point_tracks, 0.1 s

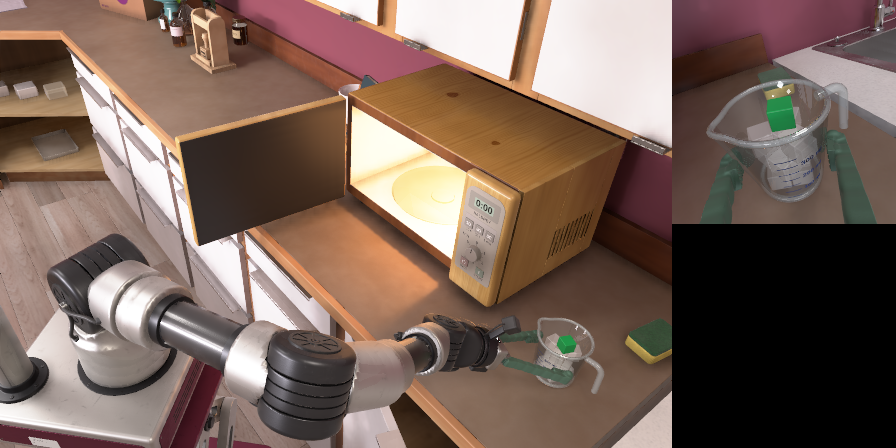R 398 246 1048, 88 19 44, 26 59 -77, 82. Camera 885, 0 -79 -61
0: (500.4, 348.9, 0.995)
1: (533.8, 334.8, 1.087)
2: (563.9, 376.9, 1.008)

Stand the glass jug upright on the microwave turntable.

0: (500.1, 343.9, 0.986)
1: (535.1, 332.0, 1.075)
2: (562.8, 370.1, 1.004)
